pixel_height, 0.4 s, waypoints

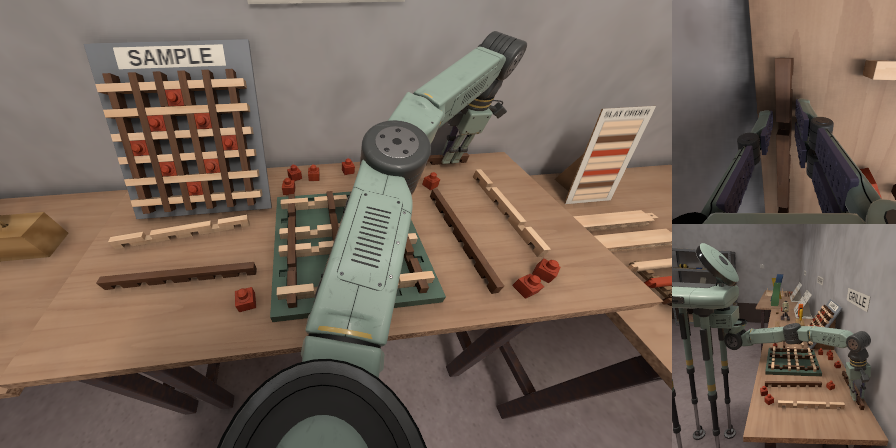R 317 383 628, -2 99 17, 12 17 -98, 23. Base. Head -7 47. Camera 416, 0 73 68, 100 0 0

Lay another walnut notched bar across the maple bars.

R447155024500500500500 E499500
